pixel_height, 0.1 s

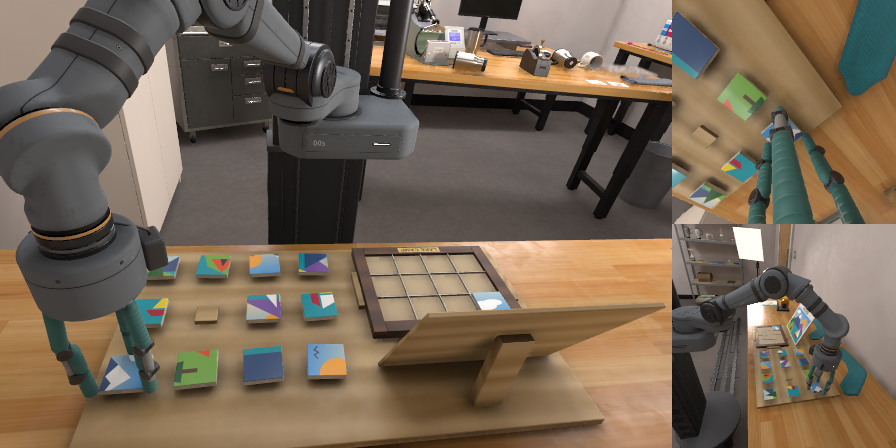R -221 445 310, 0 100 0, 14 0 -99, 59. Base. Camera 483, 5 56 83, 100 -8 0

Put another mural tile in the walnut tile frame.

R122367041500500500489
